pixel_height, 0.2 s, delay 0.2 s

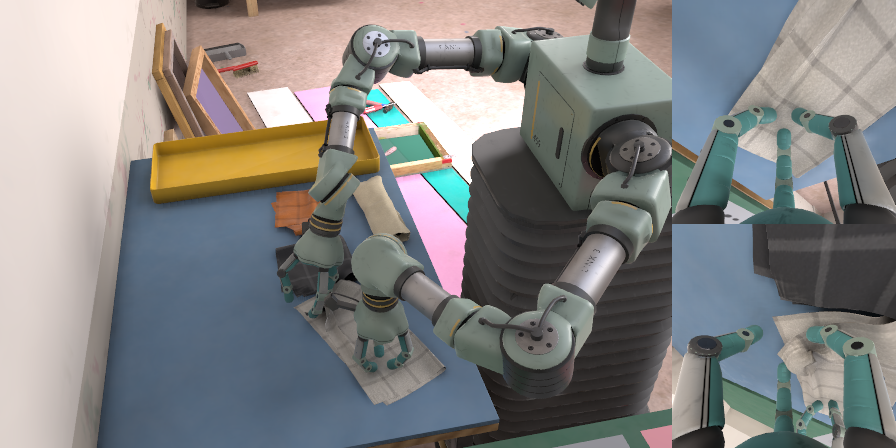R -104 931 937, -27 92 -30, 95 20 -24, 56, tips 0 -36 146, 30 20 147, -31 18 147. L 30 945 798, 0 100 1, -13 -1 99, 21, tips 0 19 146, 16 -9 146, -16 -9 146. Base. Camera 961, -3 62 78, 100 5 0

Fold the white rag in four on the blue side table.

R305298027500500500506t500500500i509500502m500500500 L381359013500500500502t500500500i501499501m498500501 B500500500
